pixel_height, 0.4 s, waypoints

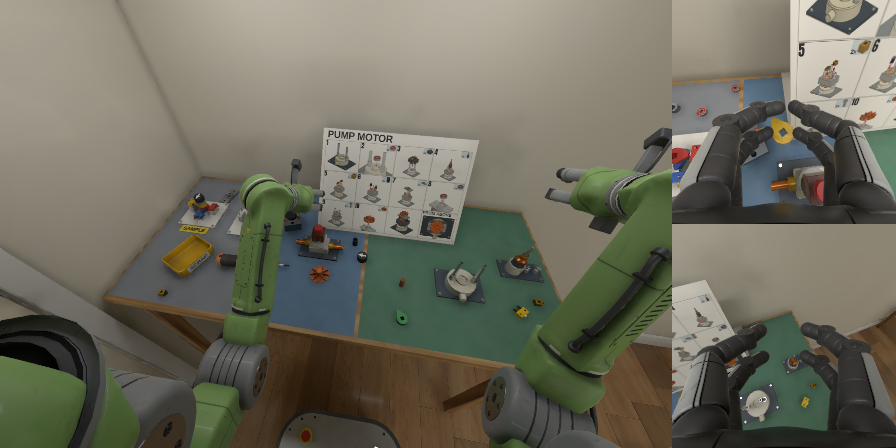R 442 308 351, 41 58 71, 86 1 -50, 37, tips 18 -26 147, 18 26 147, -18 27 147, -18 -27 147. L -76 494 546, 23 64 73, 96 -1 -30, 2, tips 18 12 144, 18 -7 142, -18 -20 146, -18 19 146. Base. Camera 625, 0 74 67, 100 0 0

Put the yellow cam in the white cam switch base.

R581192317500500500499t500500500i500500500m500501500r500500500 L271191129500448501499t500500500i500500500m500513496r500488496 B500500500
